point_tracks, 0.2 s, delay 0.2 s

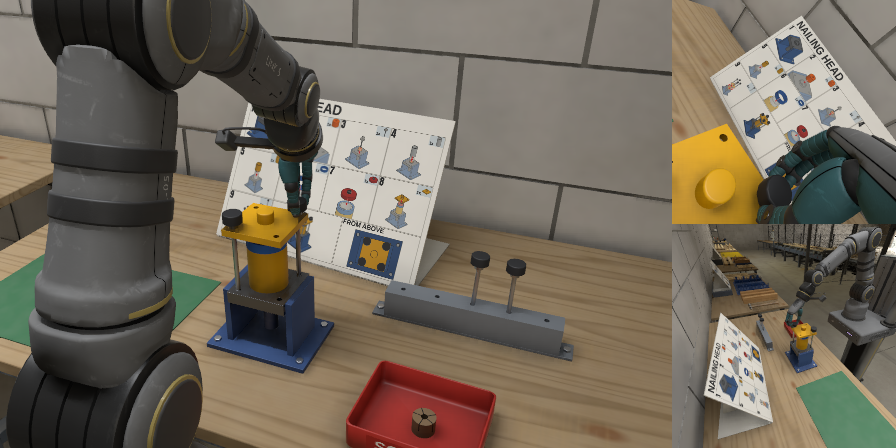R -54 -29 870, -1 89 46, 16 -46 88, 20, tips 12 22 104, 20 56 105, 6 55 105. Base. Camera 605, 0 -88 -47
0: (294.7, 120.4, 0.814)
1: (293.4, 208.8, 0.852)
2: (299.6, 196.5, 0.888)
3: (0.012, 0.022, 0.104)
4: (0.020, 0.056, 0.105)
5: (0.006, 0.055, 0.105)
base: (0.000, 0.000, 0.000)

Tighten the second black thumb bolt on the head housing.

0: (293.2, 120.2, 0.814)
1: (288.3, 204.8, 0.863)
2: (302.7, 199.6, 0.878)
3: (0.014, 0.036, 0.100)
4: (0.018, 0.048, 0.103)
5: (0.005, 0.047, 0.102)
